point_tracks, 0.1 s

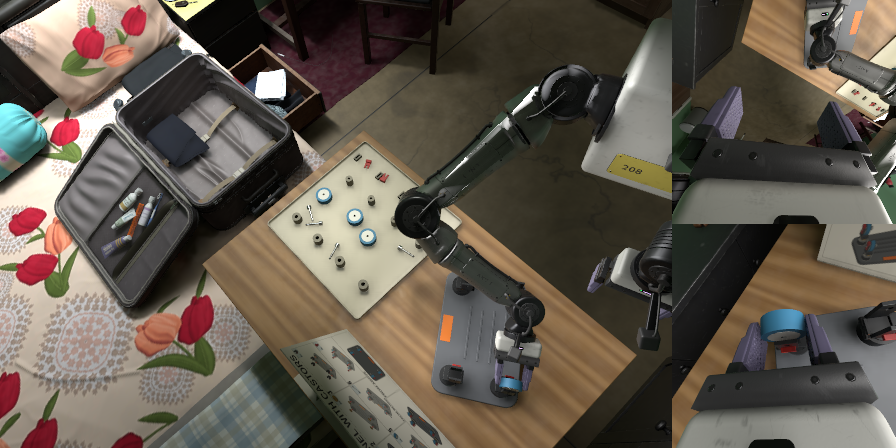R 409 362 1111, -12 98 12, -96 -15 24, 49. L 487 116 795, 15 43 89, -87 -38 33, 94. Base. Camera 1299, -15 -43 -89
0: (519.4, 329.2, 1.096)
1: (526.1, 381.9, 1.103)
2: (495.2, 375.1, 1.119)
10: (660.2, 268.0, 0.688)
11: (591.8, 278.3, 0.814)
12: (664.8, 307.5, 0.776)
base: (0.000, 0.000, 0.000)

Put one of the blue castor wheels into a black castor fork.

0: (518.6, 329.5, 1.101)
1: (523.0, 381.5, 1.109)
2: (496.6, 375.7, 1.123)
